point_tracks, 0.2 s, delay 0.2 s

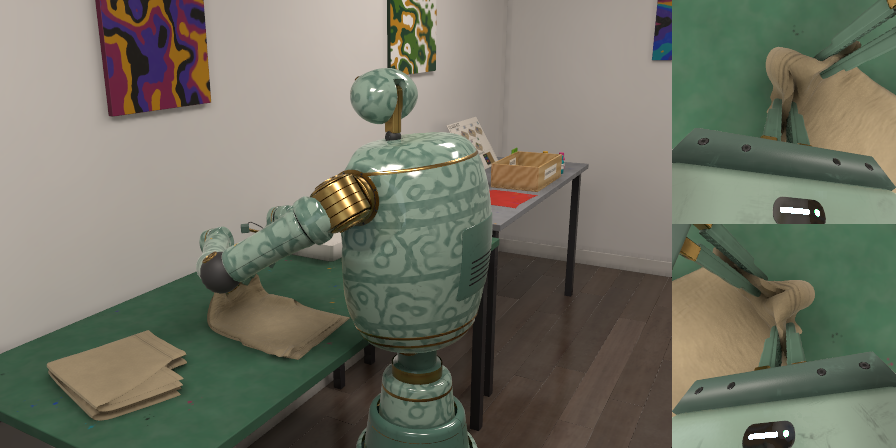R -267 163 1997, -53 85 4, -53 -36 77, 8. L -318 184 1938, -4 65 76, 98 16 -9, 8. Base. Camera 764, -3 -96 -27
0: (265.4, 243.8, 1.993)
1: (246.1, 280.6, 1.987)
2: (242.0, 276.5, 2.008)
10: (219.2, 262.3, 1.847)
11: (227.9, 288.7, 1.937)
12: (218.3, 287.0, 1.939)
base: (0.000, 0.000, 0.000)

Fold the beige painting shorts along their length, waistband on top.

0: (276.6, 239.4, 1.966)
1: (254.1, 274.7, 1.965)
2: (250.4, 270.3, 1.984)
10: (230.6, 257.9, 1.819)
11: (235.5, 282.9, 1.914)
12: (227.0, 280.8, 1.915)
